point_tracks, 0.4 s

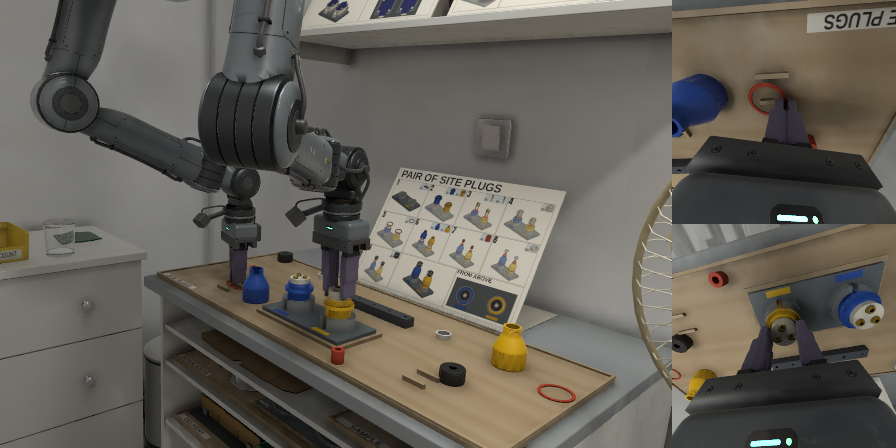R 5 109 987, -3 98 21, -66 -18 73, 35. L -214 113 1237, -5 98 20, -48 -20 85, 5. Base. Camera 398, 6 -98 -20
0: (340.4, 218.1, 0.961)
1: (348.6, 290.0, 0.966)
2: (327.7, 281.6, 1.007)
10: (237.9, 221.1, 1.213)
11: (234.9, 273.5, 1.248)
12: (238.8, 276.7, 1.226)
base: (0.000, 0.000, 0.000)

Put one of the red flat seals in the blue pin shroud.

0: (342.0, 221.3, 0.965)
1: (351.1, 294.1, 0.965)
2: (326.0, 283.9, 1.013)
10: (238.5, 214.4, 1.208)
11: (235.9, 267.6, 1.240)
12: (239.0, 270.1, 1.223)
